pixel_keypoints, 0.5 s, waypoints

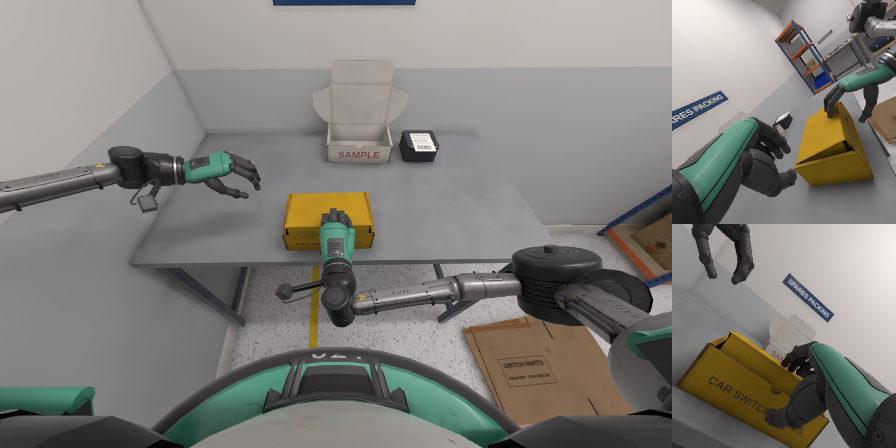R -16 25 580, -2 -8 100, -3 -100 -8, 66, tips 15 6 125, 21 87 125, 4 87 125, -12 89 122, -28 90 109. L -215 -85 556, 47 36 81, -79 57 20, 23, tips 15 -28 124, 21 -66 125, 4 -66 125, -13 -66 121, -28 -69 109. Base. Head 0 52. Camera 1416, 0 -60 -80

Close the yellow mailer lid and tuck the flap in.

R492531521493540516492497518t500500500i500499500m500500500r500500500l500501500 L368405500408454499418441501t500500500m500500500l500501500 B500500500 E499500
